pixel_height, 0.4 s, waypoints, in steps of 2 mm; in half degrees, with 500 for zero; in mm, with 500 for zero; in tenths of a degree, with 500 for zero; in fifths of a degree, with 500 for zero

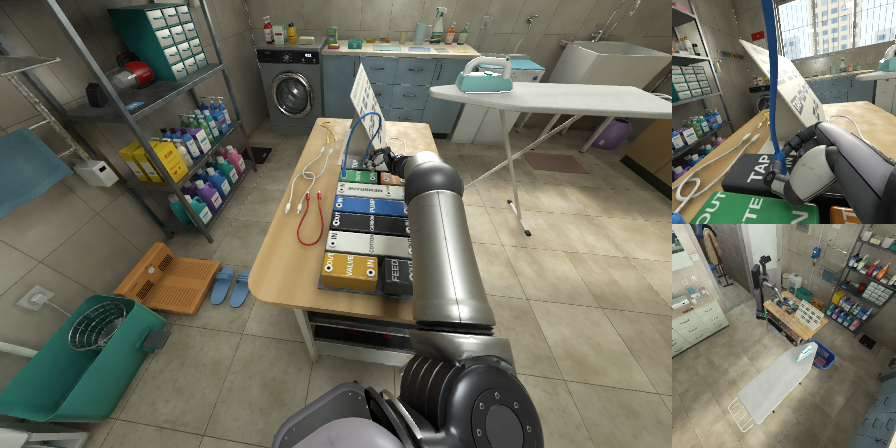R 102 433 688, -81 49 31, 30 -11 95, 3, tips 18 28 91, 15 48 92, 5 37 53, -8 36 47. Base. Head -28 48. Camera 1286, 0 74 67, 100 0 0

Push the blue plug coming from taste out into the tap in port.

R364163421506500498497t501525482i506476480m500500500r500499501 B500500500 E500500
